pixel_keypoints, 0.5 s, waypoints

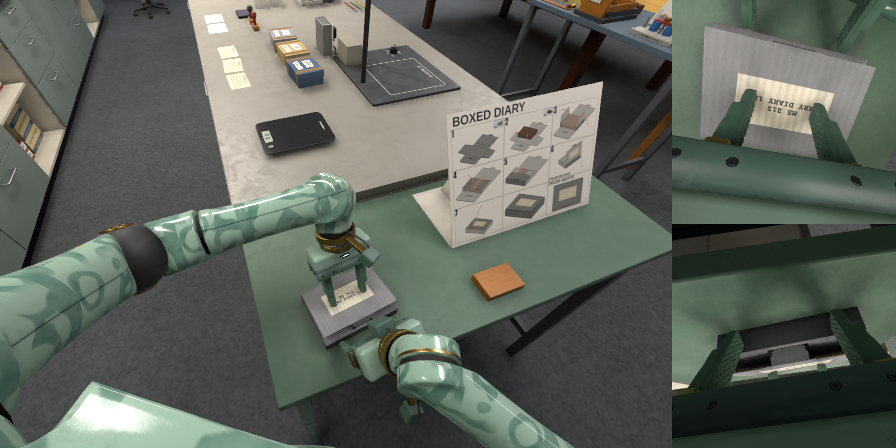R 60 208 588, -26 14 95, -89 36 -30, 90. L 22 133 616, 16 84 52, -89 35 -29, 56. Base. Camera 610, 0 -64 -77

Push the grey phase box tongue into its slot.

R559686503 L500528506493613506527589506 B500500500
